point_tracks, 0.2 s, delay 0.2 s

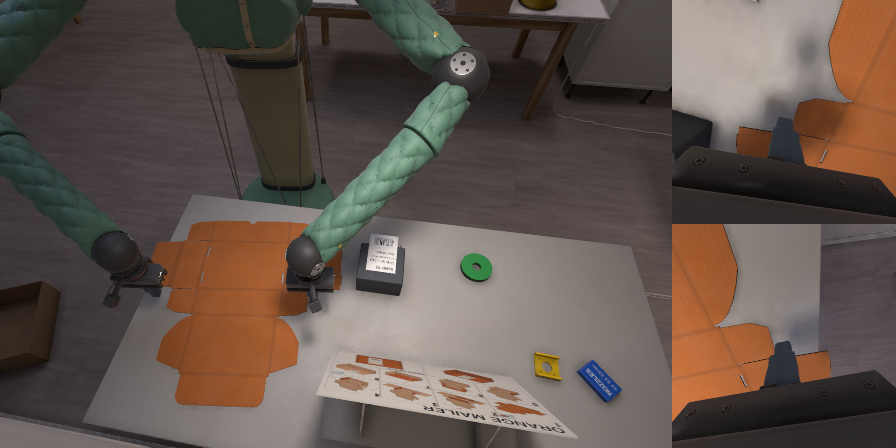R -475 180 1003, 3 56 82, -100 -2 4, 0. L -59 186 986, 2 57 82, -100 -2 4, 0. Base. Camera 959, -3 -57 -82
0: (133.7, 270.0, 0.904)
1: (158.4, 291.2, 1.003)
2: (151.0, 291.0, 1.004)
10: (308.8, 273.8, 0.887)
11: (308.5, 294.8, 0.986)
12: (316.2, 295.0, 0.985)
base: (0.000, 0.000, 0.000)

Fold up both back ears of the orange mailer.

0: (134.2, 269.8, 0.906)
1: (159.1, 291.0, 1.004)
2: (151.2, 290.8, 1.005)
